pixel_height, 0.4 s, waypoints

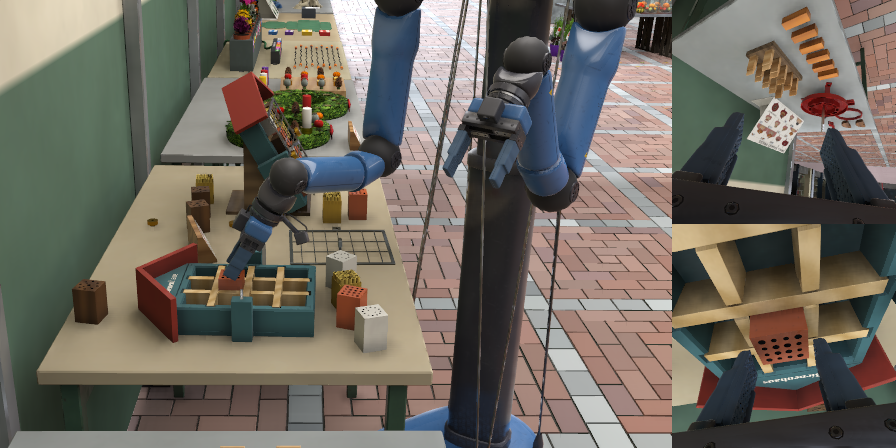R -192 694 1530, -50 87 -1, 2 0 -100, 54. L 227 391 1242, -43 71 -56, 79 0 -61, 72. Base. Camera 797, 1 36 93, 100 -2 0

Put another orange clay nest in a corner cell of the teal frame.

R268259125506459492518 L472171406500500500500 B500500500
